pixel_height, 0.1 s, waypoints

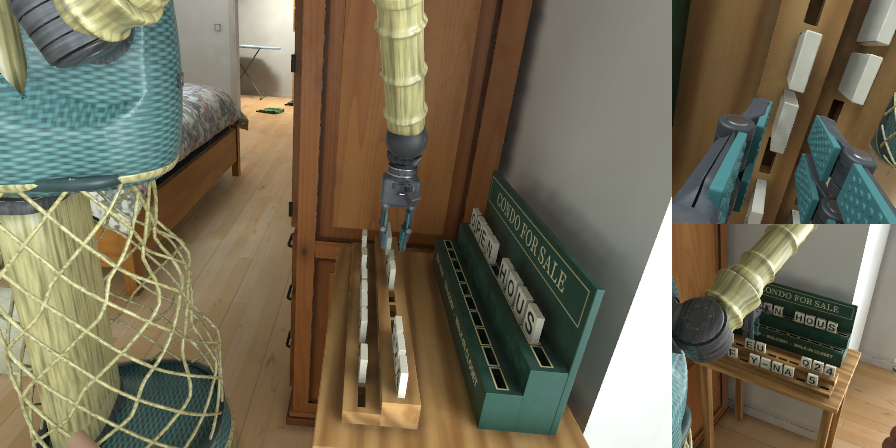R 157 444 949, -1 100 0, -100 -1 6, 30. Base. Camera 581, 2 40 92, 100 -6 0

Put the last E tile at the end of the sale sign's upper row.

R391249107500500499492 B500500500
